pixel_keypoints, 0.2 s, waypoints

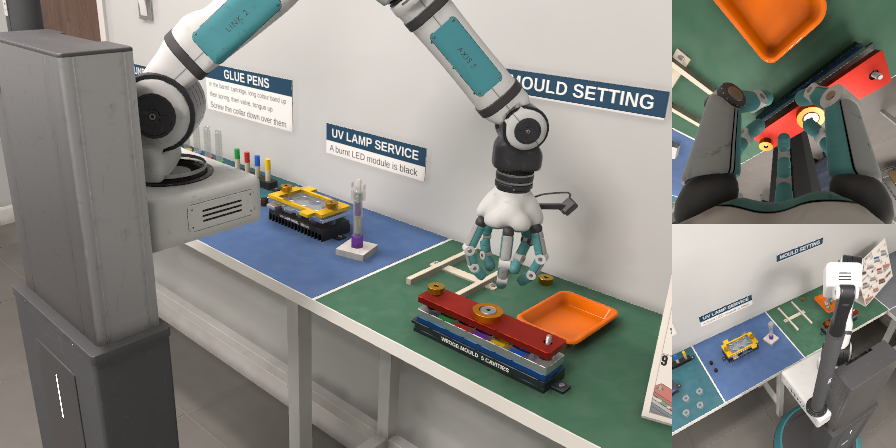R 281 80 1160, -3 93 36, -76 21 -61, 53, tips 0 -35 147, 33 -11 147, 20 28 147, -20 28 146, -33 -10 146. Base. Camera 633, 1 -93 -37

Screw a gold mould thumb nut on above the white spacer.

R682461539673546546675571524t500499500i501500500m501501500r499501500l499500500 B500500500
